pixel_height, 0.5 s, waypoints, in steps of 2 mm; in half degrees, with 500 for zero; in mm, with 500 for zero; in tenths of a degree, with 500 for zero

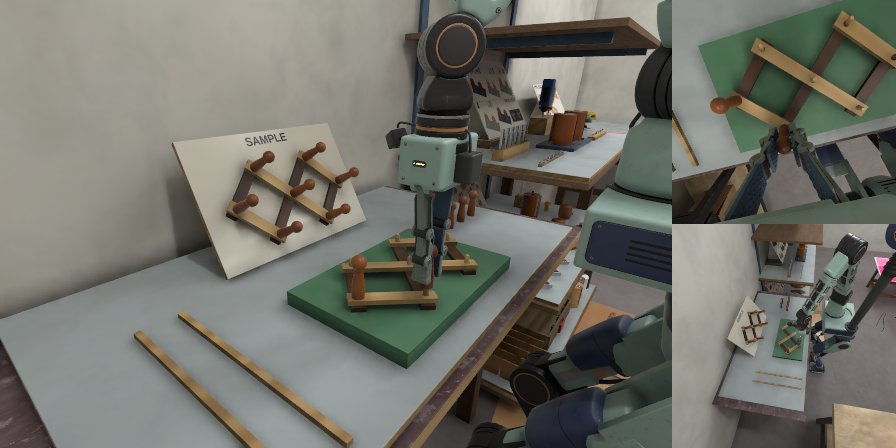R 130 251 493, 0 100 0, 66 0 75, 19. Base. Camera 1073, 0 36 93, 100 0 0

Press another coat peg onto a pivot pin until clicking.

R426269407500500500481 B500500500
